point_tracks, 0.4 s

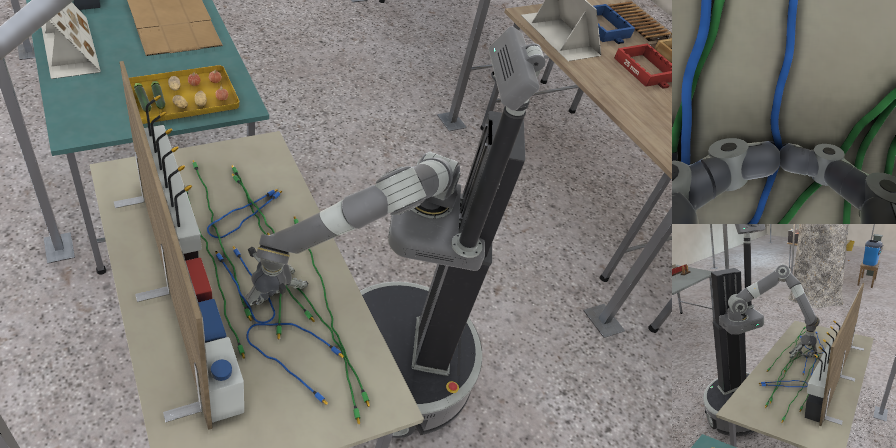R -204 216 2030, -14 53 83, 79 -45 42, 0, tips 0 -15 158, 30 107 170, 0 6 161, -30 113 166. Base. Camera 2454, 9 -68 -73
0: (269.9, 275.7, 1.930)
1: (264.8, 295.8, 2.026)
2: (270.3, 292.6, 2.034)
3: (0.000, -0.015, 0.158)
4: (0.030, 0.107, 0.170)
5: (0.000, 0.006, 0.161)
6: (-0.030, 0.113, 0.166)
base: (0.000, 0.000, 0.000)

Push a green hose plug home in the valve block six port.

0: (270.7, 271.3, 1.916)
1: (264.8, 291.9, 2.011)
2: (270.3, 288.7, 2.019)
3: (0.000, 0.005, 0.145)
4: (0.030, 0.098, 0.175)
5: (0.000, -0.025, 0.136)
6: (-0.030, 0.109, 0.170)
